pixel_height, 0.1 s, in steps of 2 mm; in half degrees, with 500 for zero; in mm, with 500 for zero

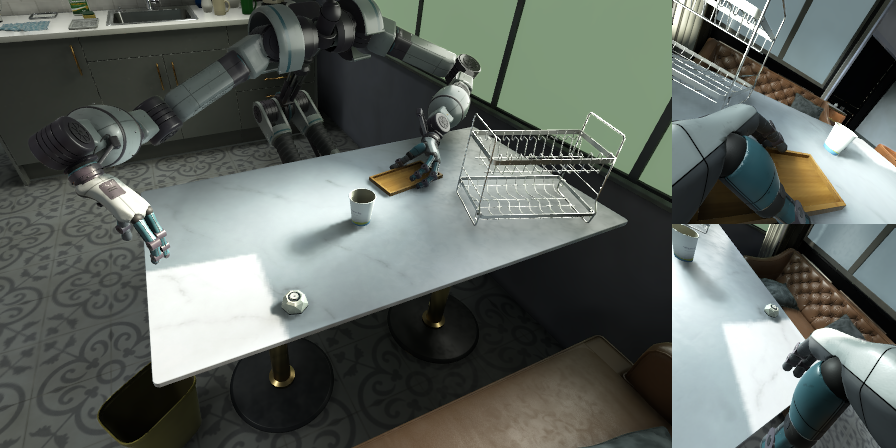R -428 579 658, 0 100 -1, 85 0 -53, 98, tips 21 -1 153, 30 117 155, 6 117 155. L 241 665 1117, -76 44 -47, -47 11 87, 98, tips 24 3 155, 30 -105 156, 6 -126 154. Camera 1436, 1 62 78, 100 -1 0

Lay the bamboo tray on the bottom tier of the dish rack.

R142242428t500500500i500500500m500500500 L406170390500500500485t498488502i500500500m501512500
